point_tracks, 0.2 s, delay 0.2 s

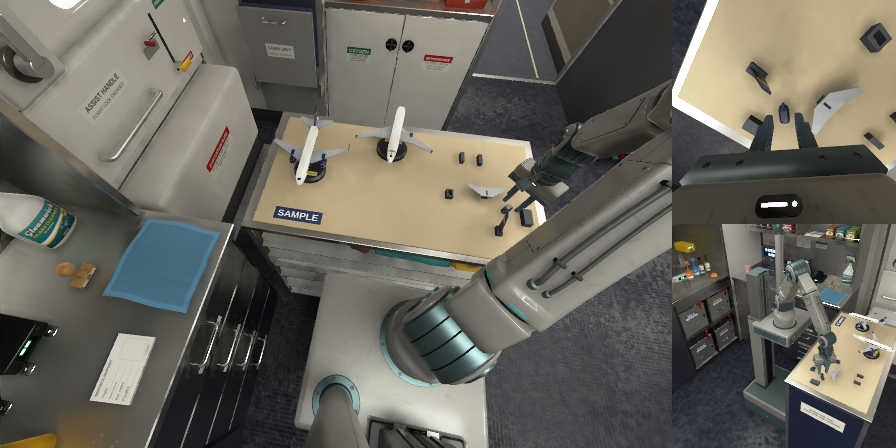R 489 -59 742, 0 45 89, -56 -74 38, 30. Base. Camera 689, 0 -46 -89
0: (543.1, 174.8, 0.635)
1: (520.3, 208.1, 0.732)
2: (505.7, 195.2, 0.751)
base: (0.000, 0.000, 0.000)

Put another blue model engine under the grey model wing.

0: (539.7, 177.8, 0.645)
1: (517.8, 210.2, 0.743)
2: (503.4, 197.4, 0.761)
